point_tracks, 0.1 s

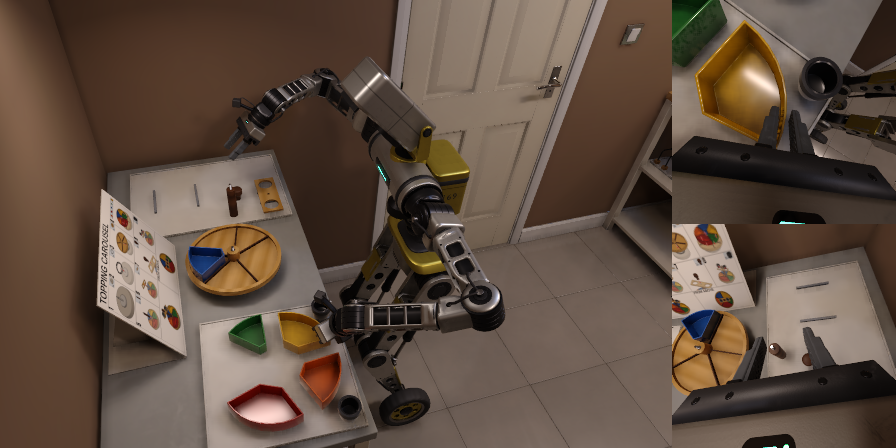R -330 -231 1645, -69 68 25, -38 -63 67, 52. L -34 279 1397, -37 29 88, 80 -39 46, 16. Base. Camera 1188, 3 -74 -68
0: (254.6, 121.4, 1.615)
1: (232.7, 155.7, 1.621)
2: (227.0, 143.3, 1.670)
10: (339.4, 322.5, 1.291)
11: (327.7, 324.7, 1.405)
12: (316.9, 331.2, 1.389)
base: (0.000, 0.000, 0.000)

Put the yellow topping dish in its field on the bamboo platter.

10: (339.4, 322.4, 1.291)
11: (325.4, 326.1, 1.402)
12: (319.3, 329.8, 1.392)
